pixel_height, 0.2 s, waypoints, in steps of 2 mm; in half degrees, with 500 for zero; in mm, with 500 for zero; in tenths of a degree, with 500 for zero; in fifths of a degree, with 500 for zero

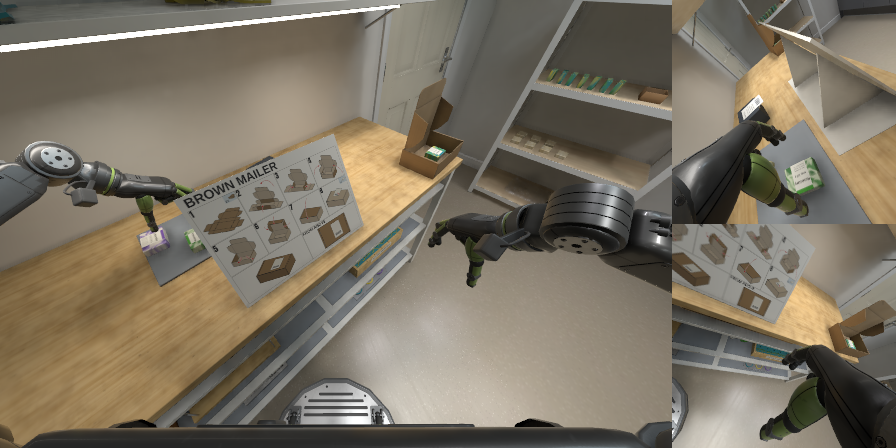R 237 388 252, 3 100 -7, -34 8 94, 91, tips 15 -6 124, 24 100 126, 6 99 125, -10 40 66, -21 40 59. L -412 417 400, 1 100 -1, -72 1 -69, 92, tips 15 7 125, 23 -100 126, 6 -100 125, -10 -40 66, -21 -39 60. Base. Head 0 48. Camera 1423, 0 74 67, 100 0 0

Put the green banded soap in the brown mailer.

R451258517500500500499t500500500i500500500m500500500r500500500l500500500 L180215495502510501499t500500500m500500500r500500499l500500500
